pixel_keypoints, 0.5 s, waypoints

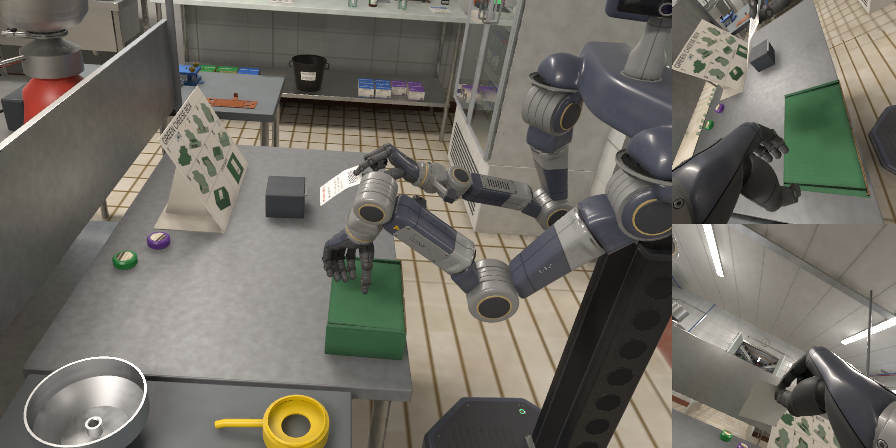R 54 -113 1266, -94 34 0, -30 -83 -46, 0, tips 15 43 124, 17 53 125, 6 45 63, -10 42 56, -22 42 51. L 41 111 1102, 5 93 37, 42 31 -85, 47, tips 15 -16 124, 21 -78 125, 4 -78 125, -13 -79 121, -28 -80 109. Base. Camera 840, 6 -85 -53

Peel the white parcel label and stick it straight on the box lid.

R583436476533468476530452474t501509497i502492496m500500500r500500500l500500500 L518498500529594497511572502t500501500i500500500m500501499r500500500l500500500 B500500500
